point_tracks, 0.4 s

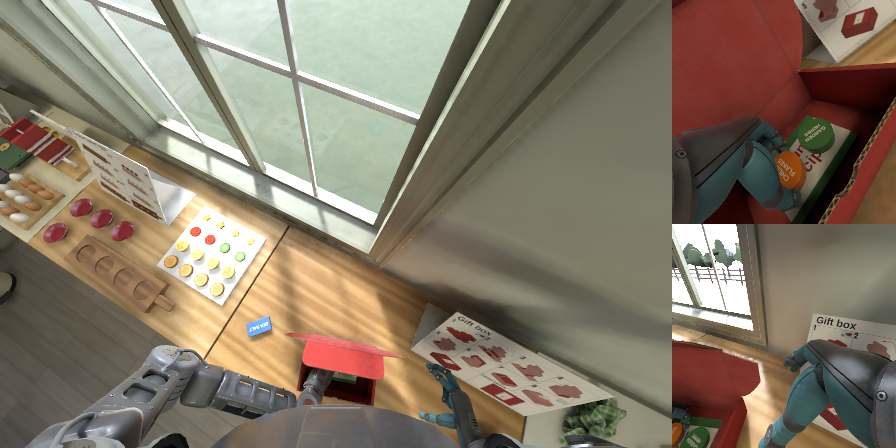R 253 460 618, -51 14 85, 34 -87 35, 96, tips 15 -12 123, 24 106 124, 6 106 125, -10 41 66. L -23 504 809, 0 36 93, -53 79 -31, 49, tips 15 -12 124, 24 -76 125, 6 -76 125, -10 -42 56. Base. Head 0 69. Camera 964, 0 -36 -93
0: (471.3, 415.6, 0.516)
1: (422.4, 414.3, 0.598)
2: (430.9, 366.8, 0.638)
3: (0.015, -0.012, 0.123)
4: (0.024, 0.106, 0.124)
5: (0.006, 0.106, 0.125)
6: (-0.010, 0.041, 0.066)
10: (327.6, 371.0, 0.698)
11: (323.4, 372.1, 0.799)
12: (333.5, 353.3, 0.820)
13: (0.015, -0.012, 0.124)
14: (0.024, -0.076, 0.125)
15: (0.006, -0.076, 0.125)
16: (-0.010, -0.042, 0.056)
base: (0.000, 0.000, 0.000)
head: (0.000, 1.199)

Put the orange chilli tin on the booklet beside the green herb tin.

0: (471.5, 415.8, 0.516)
1: (422.5, 414.5, 0.598)
2: (431.0, 366.9, 0.638)
6: (-0.010, 0.041, 0.065)
10: (327.4, 371.1, 0.699)
11: (322.4, 373.3, 0.799)
12: (333.8, 352.5, 0.823)
13: (0.015, -0.007, 0.124)
14: (0.024, -0.080, 0.125)
15: (0.006, -0.081, 0.125)
16: (-0.010, -0.042, 0.057)
head: (0.000, 1.198)
